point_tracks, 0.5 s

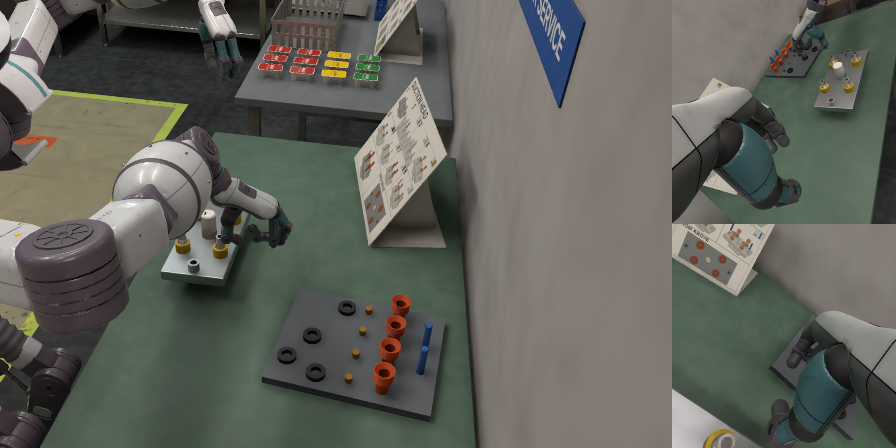R -167 44 1361, -6 81 59, 100 5 3, 32, tips 24 22 136, 23 94 140, 8 55 93. L -297 -396 1656, -6 80 59, -62 -49 61, 50, tips 21 -23 153, 30 -93 155, 6 -94 154. Base. Camera 981, 6 -80 -59
0: (254.1, 196.1, 1.291)
1: (242.7, 243.4, 1.361)
2: (267.4, 244.5, 1.362)
3: (0.024, 0.022, 0.136)
4: (0.023, 0.094, 0.140)
5: (0.008, 0.055, 0.093)
10: (215.8, 20.1, 1.585)
11: (211.3, 62.1, 1.677)
12: (225.3, 71.6, 1.635)
13: (0.021, -0.023, 0.153)
14: (0.030, -0.093, 0.155)
15: (0.006, -0.094, 0.154)
base: (0.000, 0.000, 0.000)

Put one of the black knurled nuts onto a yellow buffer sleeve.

0: (285.1, 235.3, 1.250)
1: (273.0, 282.0, 1.320)
2: (296.4, 283.1, 1.321)
3: (0.024, 0.026, 0.135)
4: (0.025, 0.090, 0.137)
5: (0.008, 0.055, 0.092)
10: (215.8, 20.4, 1.586)
11: (211.3, 62.4, 1.678)
12: (225.2, 71.9, 1.635)
